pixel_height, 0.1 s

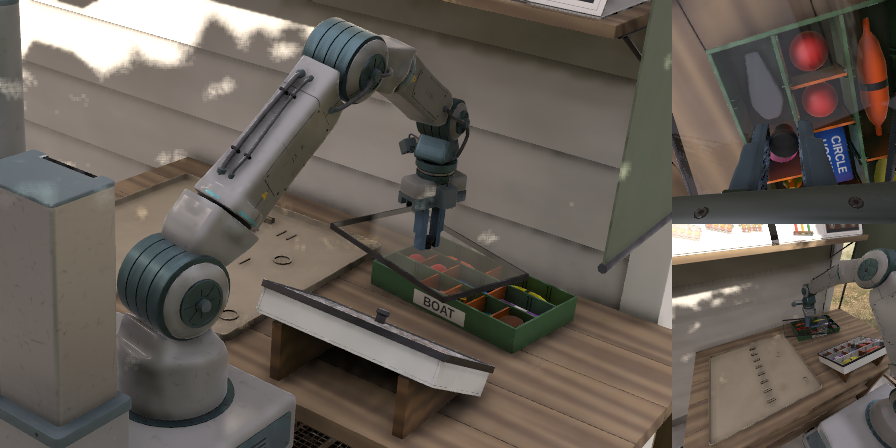R 214 795 1723, 0 100 -1, 82 1 57, 21. Base. Camera 895, 3 41 91, 100 -7 0

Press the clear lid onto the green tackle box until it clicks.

R461253088500485500479 B500500500
